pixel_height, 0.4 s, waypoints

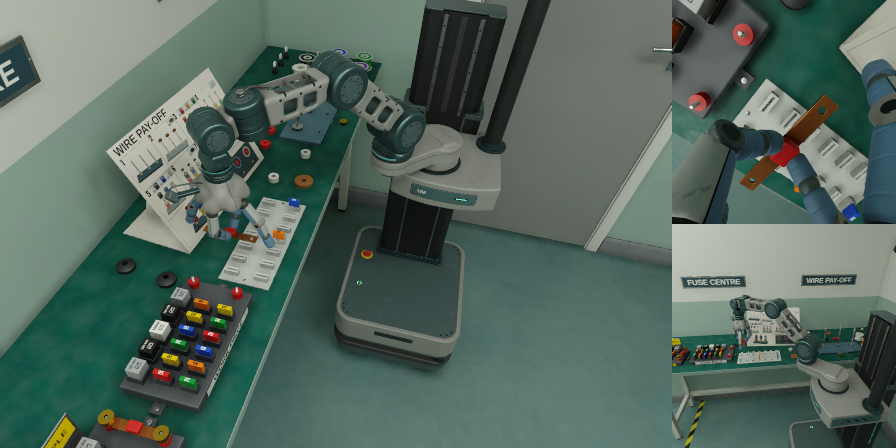R -201 744 732, 1 100 3, 34 -4 94, 11, tips 0 -14 156, 98 0 155, 0 16 156, -97 0 156. Base. Camera 869, 3 70 71, 100 -5 0

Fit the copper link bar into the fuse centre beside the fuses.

R228229125500500500489t500523485i500500500m500461469r500500500 B512500500
